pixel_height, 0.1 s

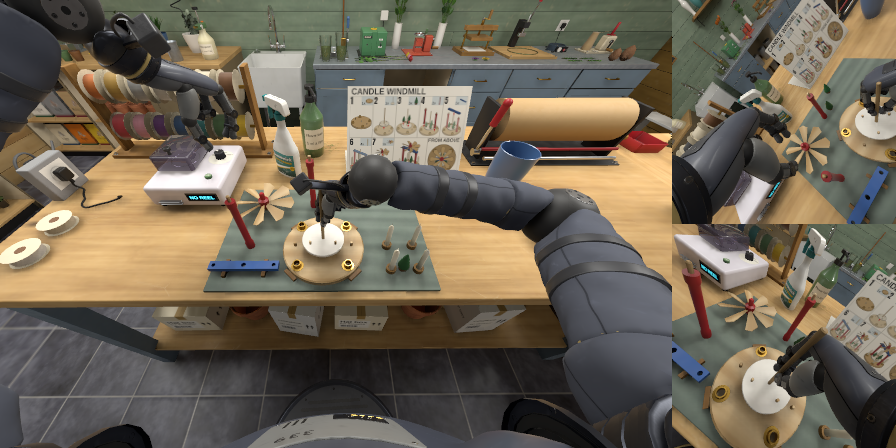R -30 391 359, -23 97 -4, -24 -2 97, 0, tips 15 39 124, 24 54 126, 6 49 124, -10 41 61, -21 41 55. L -226 214 410, 0 100 0, -46 0 -89, 38, tips 15 -20 125, 24 -73 125, 6 -73 125, -10 -40 66, -21 -39 60. Base. Head -3 49. Camera 524, 0 75 66, 100 0 0

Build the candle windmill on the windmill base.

R322219130t501503499i500498499m500500500r500500500l500500500 L218136310500500500501t500500500i500501500m500500500r500500500l500500500 B500500500 E499500
